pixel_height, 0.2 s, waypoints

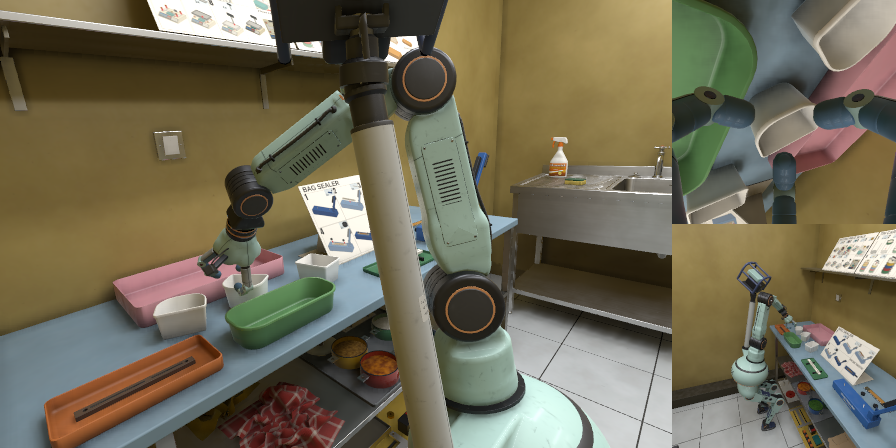R -258 301 723, -37 83 42, -55 -56 62, 44, tips 0 -30 133, 26 15 132, -25 15 132. Base. Camera 435, -2 25 97, 100 7 0

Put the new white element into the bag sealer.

R230277134500500500501t500500500i500500501m500500500 B500487500
